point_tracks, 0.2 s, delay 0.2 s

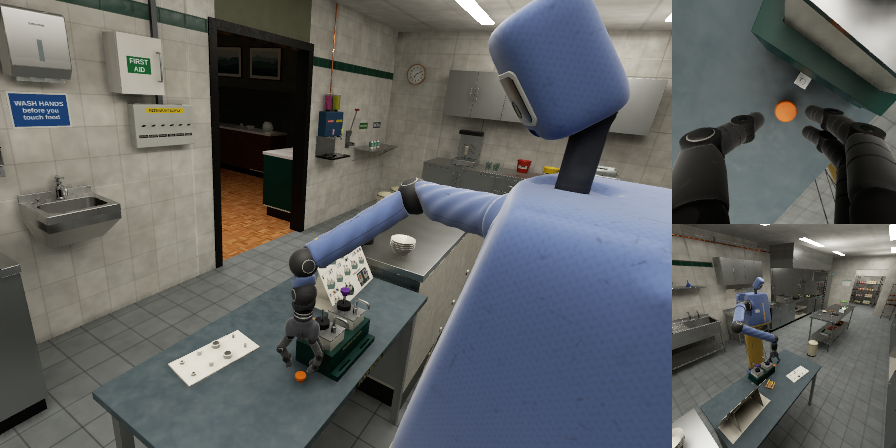R -118 459 1215, -8 94 33, 99 11 -7, 52, tips 0 -38 177, 15 37 178, -15 37 178. Base. Camera 921, 8 -94 -34
0: (301.1, 331.2, 1.175)
1: (288.7, 360.4, 1.218)
2: (310.1, 363.2, 1.213)
3: (0.000, -0.038, 0.177)
4: (0.015, 0.037, 0.178)
5: (-0.015, 0.037, 0.178)
base: (0.000, 0.000, 0.000)

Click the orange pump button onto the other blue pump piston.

0: (301.3, 333.5, 1.178)
1: (288.8, 362.4, 1.220)
2: (310.1, 365.3, 1.215)
3: (0.000, -0.037, 0.176)
4: (0.015, 0.036, 0.178)
